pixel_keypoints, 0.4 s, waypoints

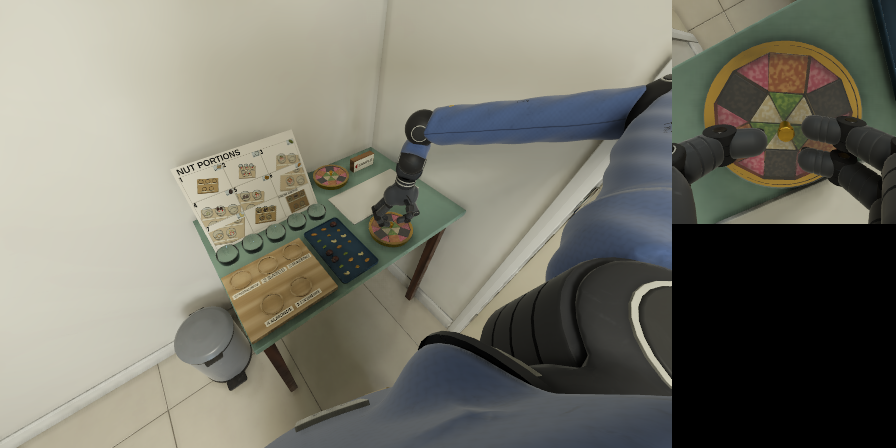R 203 -6 940, -5 66 75, -99 5 -11, 26, tips 0 -25 158, 15 24 160, -15 23 160. Base. Camera 1539, 0 -67 -74

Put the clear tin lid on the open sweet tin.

R568434430567475437552476436t500500500i500500500m500500500 B500500500
